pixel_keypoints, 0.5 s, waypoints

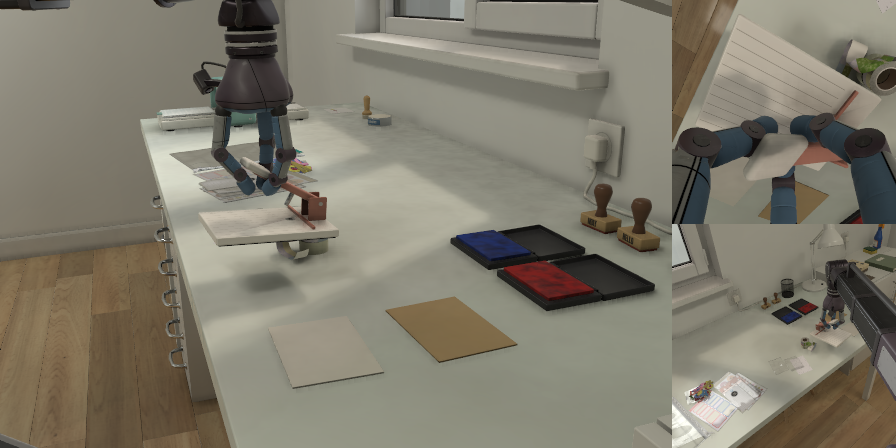R -92 -52 854, 3 95 32, 93 -14 33, 12, tips 0 -14 147, 12 7 147, -13 7 147. Camera 345, -3 -95 -32

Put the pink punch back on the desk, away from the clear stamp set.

R464322242461513255480508252t500500500i490498496m510499496
